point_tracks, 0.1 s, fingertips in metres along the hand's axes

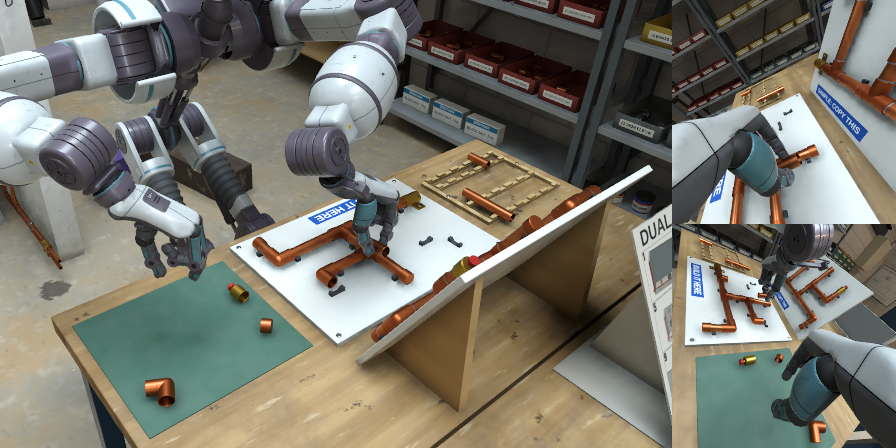R -268 76 1058, -5 82 57, 100 8 -4, 21, tips 21 29 153, 22 87 155, 8 54 93. L 76 36 1206, 4 87 50, -71 38 -60, 6, tips 21 -40 153, 25 -76 155, 9 -56 78. Base. Camera 1607, 4 -82 -57
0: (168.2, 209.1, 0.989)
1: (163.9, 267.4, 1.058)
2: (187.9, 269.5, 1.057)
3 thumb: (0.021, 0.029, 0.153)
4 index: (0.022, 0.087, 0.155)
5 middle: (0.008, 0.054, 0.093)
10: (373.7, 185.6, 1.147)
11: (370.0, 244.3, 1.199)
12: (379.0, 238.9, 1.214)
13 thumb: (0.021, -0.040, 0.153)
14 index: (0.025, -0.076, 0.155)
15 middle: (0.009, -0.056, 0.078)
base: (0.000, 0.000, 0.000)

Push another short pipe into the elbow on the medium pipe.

0: (168.2, 209.2, 0.989)
1: (163.9, 267.4, 1.058)
2: (187.9, 269.5, 1.057)
4 index: (0.023, 0.087, 0.154)
5 middle: (0.009, 0.054, 0.092)
10: (357.0, 200.2, 1.116)
11: (356.0, 259.8, 1.167)
12: (363.3, 255.5, 1.179)
13 thumb: (0.023, -0.056, 0.148)
14 index: (0.027, -0.059, 0.150)
15 middle: (0.009, -0.056, 0.079)
